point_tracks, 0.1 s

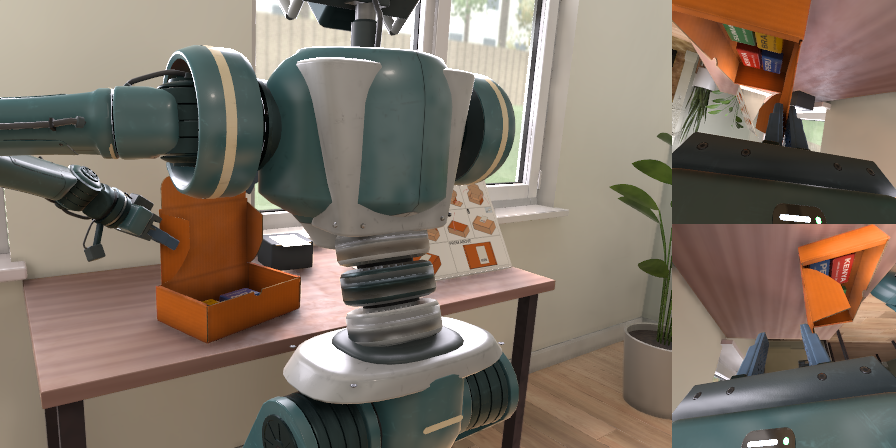R -217 -88 1195, -41 90 -13, 74 25 -62, 46. L -324 35 1022, 51 46 73, -76 -16 63, 6. Base. Camera 410, 4 -98 -20
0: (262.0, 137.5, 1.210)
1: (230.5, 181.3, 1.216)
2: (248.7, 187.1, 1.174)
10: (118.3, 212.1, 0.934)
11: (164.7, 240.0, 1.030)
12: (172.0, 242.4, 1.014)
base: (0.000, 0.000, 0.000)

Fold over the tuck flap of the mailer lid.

0: (241.6, 128.5, 1.160)
1: (214.8, 176.7, 1.182)
2: (232.9, 183.2, 1.141)
10: (118.1, 212.1, 0.934)
11: (165.3, 240.3, 1.028)
12: (171.1, 242.2, 1.015)
